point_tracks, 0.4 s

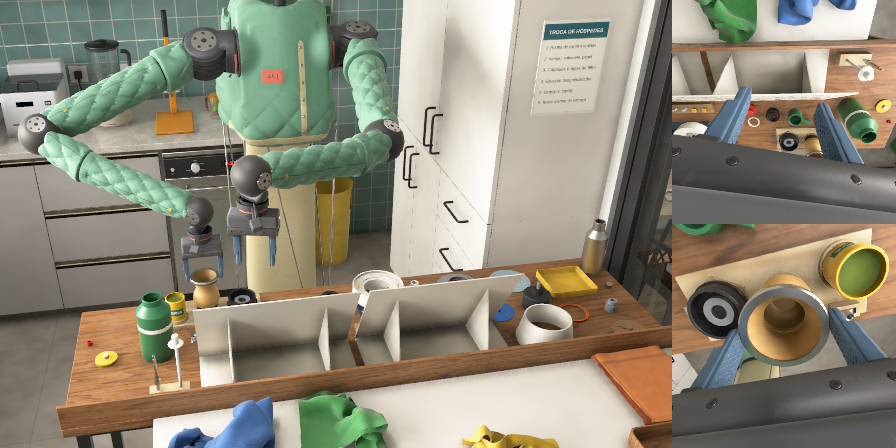R -387 149 2095, 0 88 47, -98 10 -19, 85. L -182 79 1619, -1 88 48, -100 -3 3, 64. Base. Camera 2081, 1 -88 -48
0: (199.9, 238.2, 2.038)
1: (221.4, 271.7, 2.105)
2: (185.2, 275.8, 2.084)
10: (252.3, 211.1, 1.561)
11: (236.4, 257.3, 1.620)
12: (273.3, 258.4, 1.617)
base: (0.000, 0.000, 0.000)

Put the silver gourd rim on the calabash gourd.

0: (199.7, 240.3, 2.041)
1: (219.6, 273.7, 2.107)
2: (187.0, 277.6, 2.089)
10: (252.1, 211.8, 1.560)
11: (236.2, 257.9, 1.619)
12: (273.1, 259.0, 1.616)
